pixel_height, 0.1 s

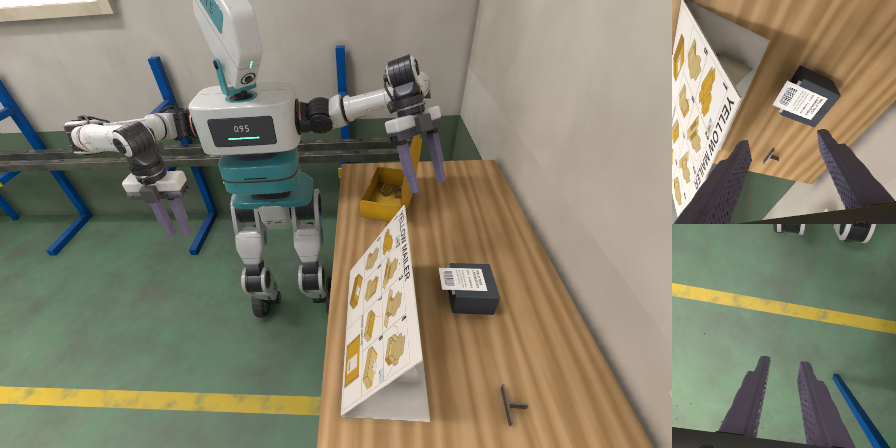R -446 568 665, 0 100 0, 100 0 -4, 31. L 190 489 705, 23 89 -40, 87 0 50, 72. Base. Camera 820, -4 65 76, 100 7 0

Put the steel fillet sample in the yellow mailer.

R178230252500500500500 L426182331500500500500 B547500505
